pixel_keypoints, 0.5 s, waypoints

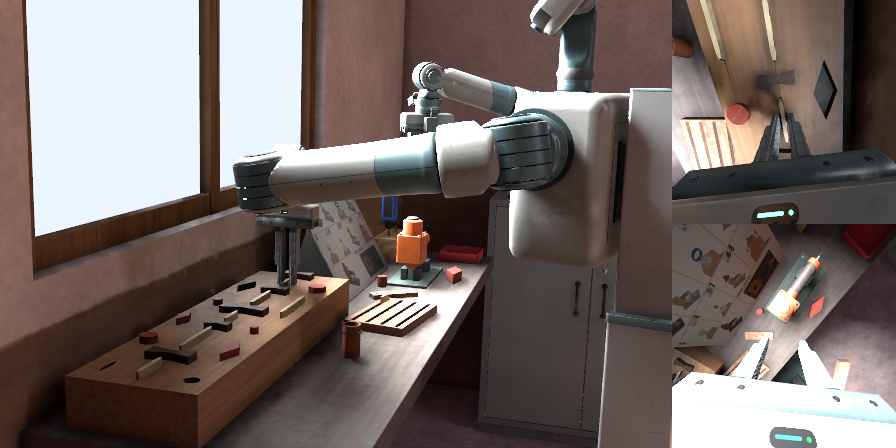R 228 -117 2140, -2 99 17, 98 -1 19, 56. L -107 120 1826, -2 99 17, -95 -7 29, 16. Base. Camera 528, 2 -99 -17

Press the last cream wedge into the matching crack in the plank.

R589361500 L456480501448559501463561501 B500500500
